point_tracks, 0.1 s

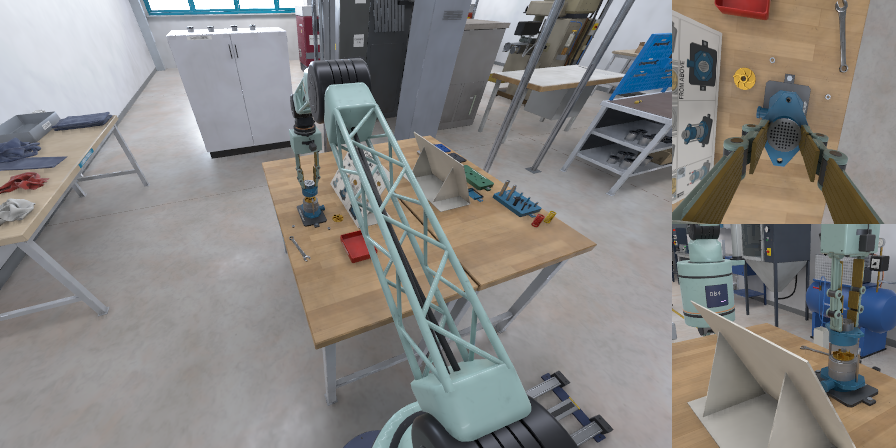R -126 -199 1209, 0 74 67, -94 23 -25, 48. Camera 858, 0 -75 -67
0: (306.2, 157.1, 1.129)
1: (315.1, 179.2, 1.218)
2: (301.0, 181.9, 1.201)

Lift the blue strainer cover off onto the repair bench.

0: (307.6, 157.4, 1.102)
1: (315.7, 180.2, 1.189)
2: (303.3, 182.6, 1.174)
